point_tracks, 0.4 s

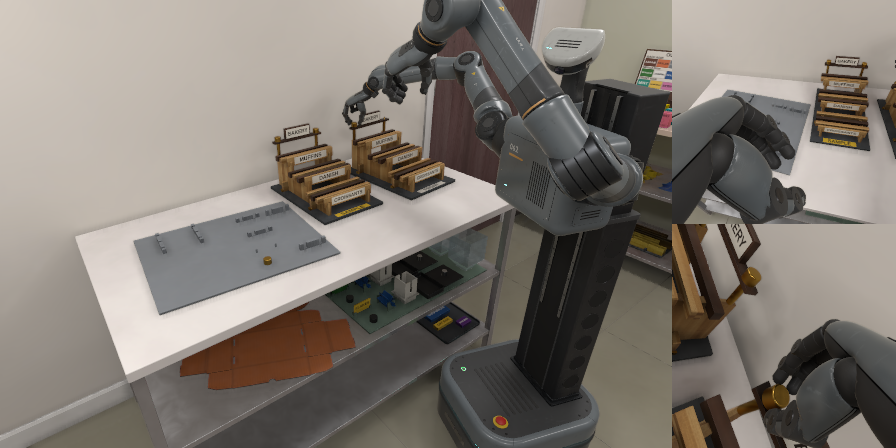R 78 -427 1829, 4 79 61, -95 -15 26, 25, tips 16 26 123, 25 69 125, 6 68 124, -14 43 56. L 168 -295 957, 32 53 79, 90 9 -42, 29, tips 17 -24 123, 26 -70 125, 6 -70 124, -15 -70 121. Base. Camera 728, -3 -88 -48
0: (353.5, 92.5, 1.755)
1: (359.1, 121.0, 1.823)
2: (348.6, 120.0, 1.835)
3: (0.016, 0.026, 0.123)
4: (0.025, 0.069, 0.125)
5: (0.006, 0.068, 0.124)
6: (-0.014, 0.043, 0.056)
10: (400.7, 40.6, 0.863)
11: (423.0, 87.1, 0.947)
12: (400.9, 88.1, 0.968)
13: (0.017, -0.024, 0.123)
14: (0.026, -0.070, 0.125)
15: (0.006, -0.070, 0.124)
16: (-0.015, -0.070, 0.121)
base: (0.000, 0.000, 0.000)

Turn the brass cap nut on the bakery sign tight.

0: (355.2, 92.5, 1.756)
1: (358.4, 120.5, 1.829)
2: (349.6, 120.5, 1.828)
3: (0.017, 0.030, 0.123)
4: (0.025, 0.064, 0.125)
5: (0.006, 0.064, 0.124)
6: (-0.014, 0.040, 0.066)
10: (401.0, 40.5, 0.862)
11: (423.1, 87.0, 0.946)
12: (401.2, 88.0, 0.967)
14: (0.025, -0.069, 0.125)
16: (-0.014, -0.071, 0.121)
